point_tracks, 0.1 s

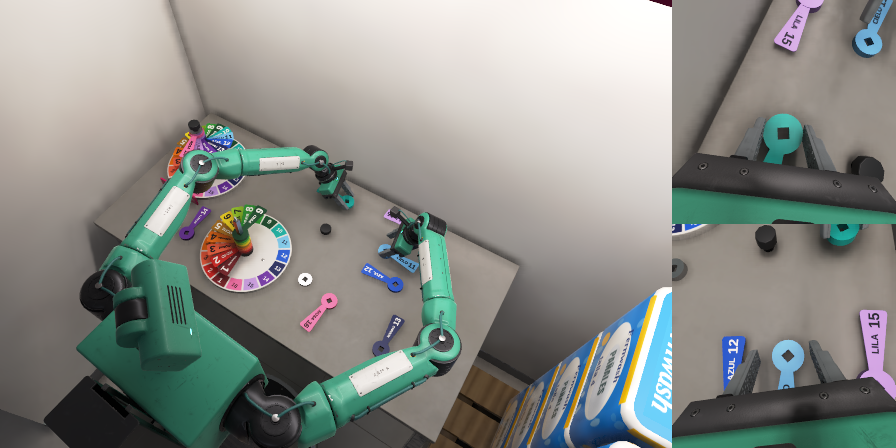R 163 66 1517, -49 27 83, 39 -78 49, 64. L 39 -81 1630, 51 61 61, -35 79 -50, 48. Base. Camera 1371, -1 -54 -84
0: (409.8, 234.3, 1.418)
1: (381.8, 254.5, 1.497)
2: (390.7, 233.2, 1.538)
10: (328.2, 175.9, 1.557)
11: (343.0, 207.1, 1.612)
12: (349.7, 191.8, 1.647)
base: (0.000, 0.000, 0.000)

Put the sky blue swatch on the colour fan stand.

0: (409.6, 234.3, 1.418)
1: (381.6, 254.4, 1.496)
2: (390.5, 233.2, 1.537)
10: (318.0, 171.1, 1.520)
11: (331.3, 204.1, 1.574)
12: (340.3, 190.8, 1.603)
